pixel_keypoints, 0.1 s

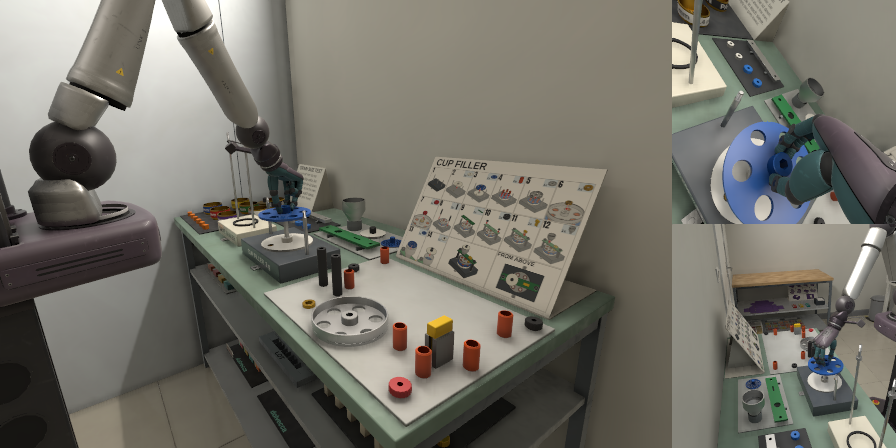R -142 -46 1006, 4 96 28, 49 -26 83, 25, tips 15 27 124, 24 66 125, 6 67 125, -10 43 56, -22 42 51. Base. Camera 382, -5 -96 -28

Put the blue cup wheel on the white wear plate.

R445419506445485512452482499t501515496i499493498m500492497r500500500l501499501
